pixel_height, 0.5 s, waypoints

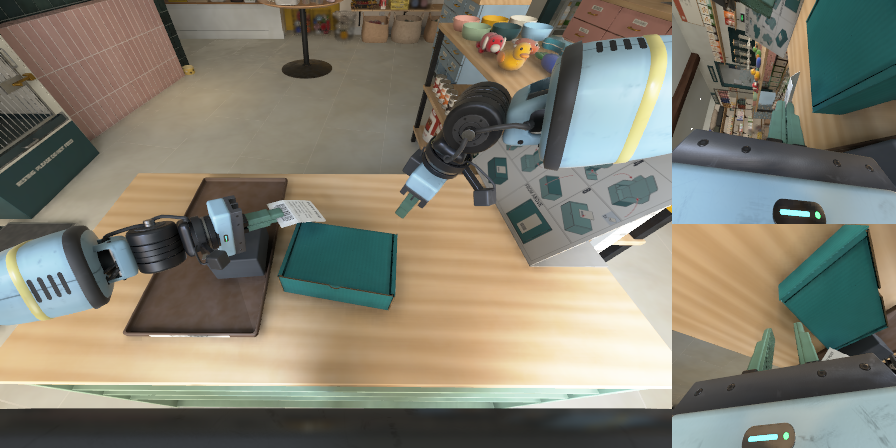R 143 367 351, -20 97 16, -62 0 -79, 28. L -122 387 345, 83 21 52, -18 98 -10, 0. Base. Head 0 50. Camera 540, 0 77 64, 100 0 0

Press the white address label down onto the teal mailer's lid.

R406205173 L331210155501471499501 B500500500 E501500
